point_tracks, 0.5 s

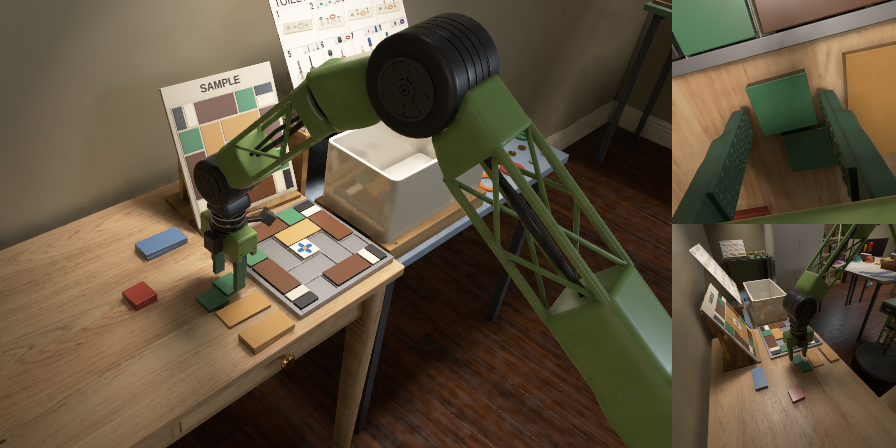R -208 106 1253, -10 79 61, 71 49 -52, 53. Base. Camera 890, 10 -79 -61
0: (227.5, 229.3, 1.180)
1: (216.5, 267.7, 1.272)
2: (239.7, 287.5, 1.234)
base: (0.000, 0.000, 0.000)

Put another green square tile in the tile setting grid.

0: (227.5, 234.8, 1.188)
1: (216.4, 272.7, 1.280)
2: (239.9, 292.2, 1.243)
